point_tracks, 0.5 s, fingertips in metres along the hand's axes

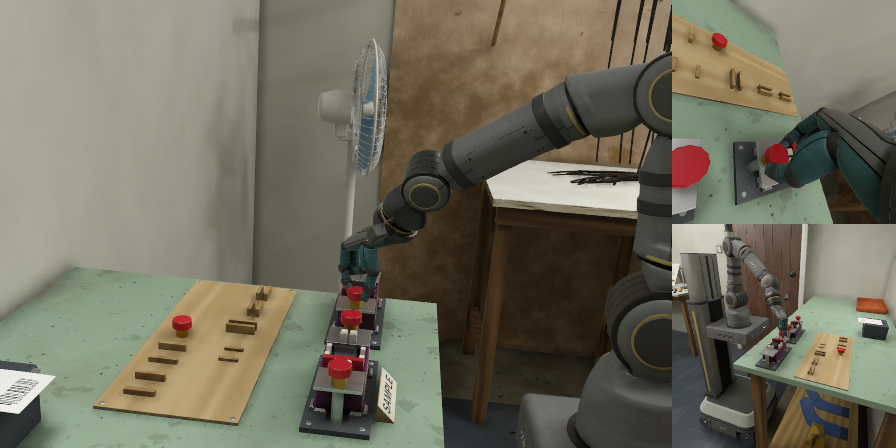R 32 99 1039, -6 96 28, -63 -25 73, 11, tips 12 24 104, 12 58 105, 6 37 53. Base. Camera 485, 6 -95 -30
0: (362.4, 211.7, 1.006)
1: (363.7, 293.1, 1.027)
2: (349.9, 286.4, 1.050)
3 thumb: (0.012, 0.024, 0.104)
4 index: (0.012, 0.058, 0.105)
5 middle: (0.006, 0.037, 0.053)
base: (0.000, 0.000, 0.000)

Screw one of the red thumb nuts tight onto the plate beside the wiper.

0: (362.1, 210.4, 1.005)
1: (353.7, 290.2, 1.032)
2: (358.8, 285.7, 1.049)
3 thumb: (0.016, 0.037, 0.100)
4 index: (0.015, 0.042, 0.101)
